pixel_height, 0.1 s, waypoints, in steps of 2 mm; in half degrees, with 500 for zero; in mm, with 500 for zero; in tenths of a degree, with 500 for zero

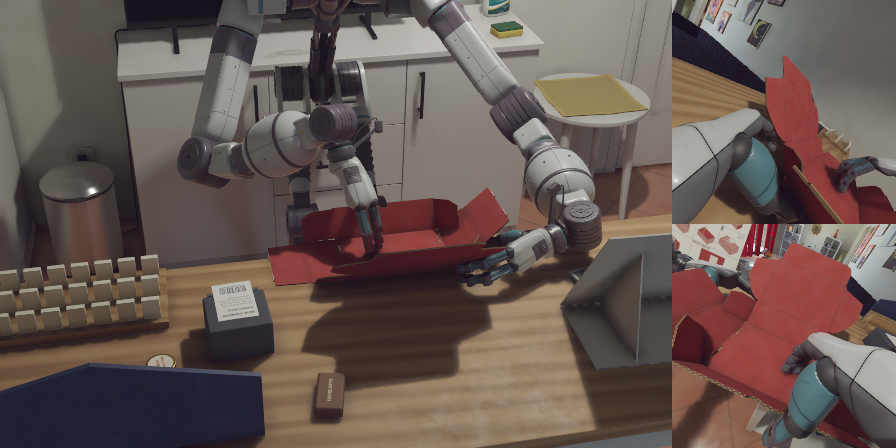R 71 1093 1687, 18 98 10, 18 7 -98, 95, tips 21 -2 153, 30 109 155, 7 118 153. L 283 1086 1560, -90 35 26, 31 8 95, 96, tips 20 0 153, 30 -117 155, 6 -117 155. Base. Camera 1902, 0 54 84, 100 0 0

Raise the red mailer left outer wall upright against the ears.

R369232399509500501481t499501500i500495500m499486502 L464249410498506491487t501490501i500506501m500504500 B500500500
